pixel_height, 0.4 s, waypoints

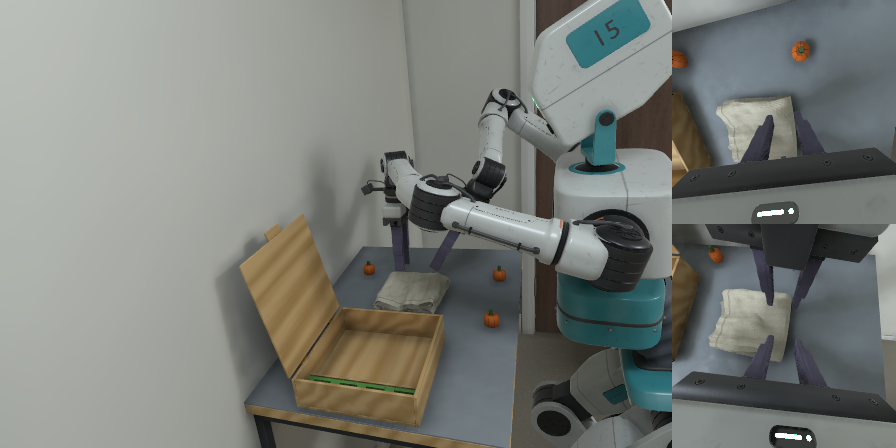R 185 547 1127, -50 86 10, 38 11 92, 38. L 98 549 1148, -4 100 -9, 38 10 92, 38. Base. Camera 609, -5 34 94, 99 14 0

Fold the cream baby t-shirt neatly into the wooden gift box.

R435269041500500500500 L403268037499500500500 B500500500
